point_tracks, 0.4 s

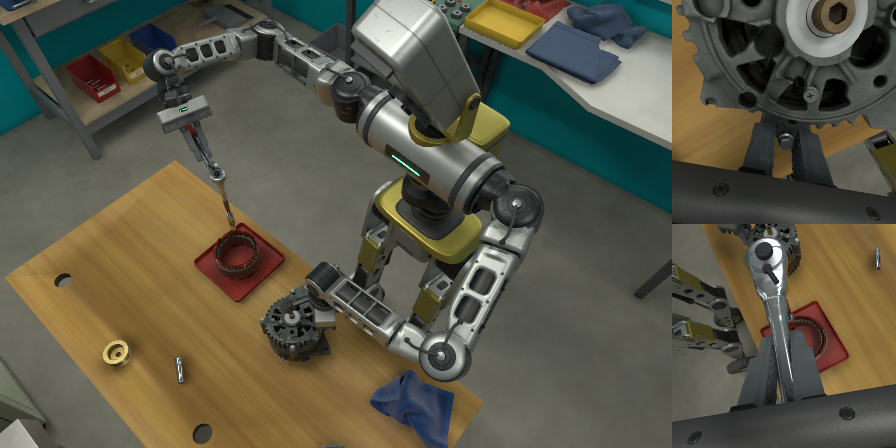R -307 -161 1091, 35 88 31, -84 44 -31, 13. L -26 238 1159, 0 58 82, -6 -81 58, 14. Base. Camera 1176, 0 -58 -82
0: (178.4, 103.6, 1.054)
1: (208.7, 150.6, 1.096)
2: (195.5, 156.3, 1.086)
10: (323.3, 298.1, 1.061)
11: (324.0, 313.5, 1.169)
12: (324.7, 326.6, 1.149)
base: (0.000, 0.000, 0.000)

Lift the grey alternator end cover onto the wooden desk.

0: (178.4, 103.0, 1.053)
1: (206.1, 151.2, 1.093)
2: (198.1, 154.7, 1.087)
10: (323.3, 296.9, 1.056)
11: (324.1, 315.2, 1.160)
12: (324.5, 322.9, 1.148)
